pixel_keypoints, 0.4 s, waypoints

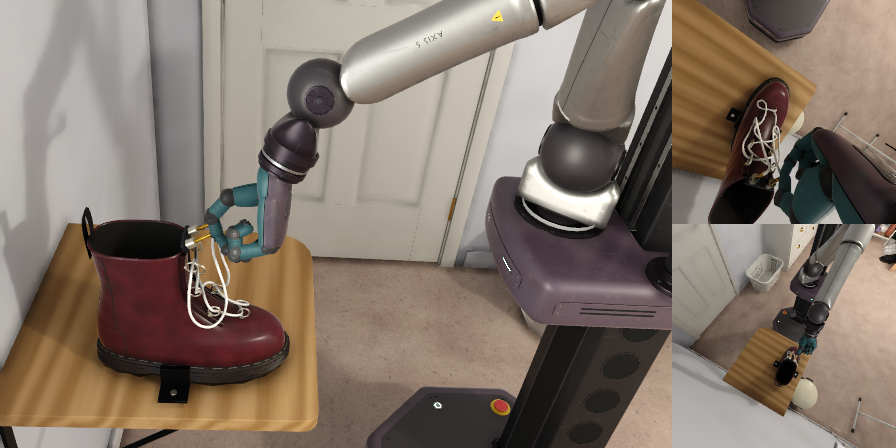R -158 21 824, -91 36 20, 41 85 34, 0, tips 17 40 105, 19 51 106, 7 44 66, -10 42 59, -22 41 53. Base. Camera 748, 11 -80 -59

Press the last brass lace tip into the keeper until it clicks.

R451475503361514501371539503t501505498i501495497m500501497r499502497l500501499 B500500500
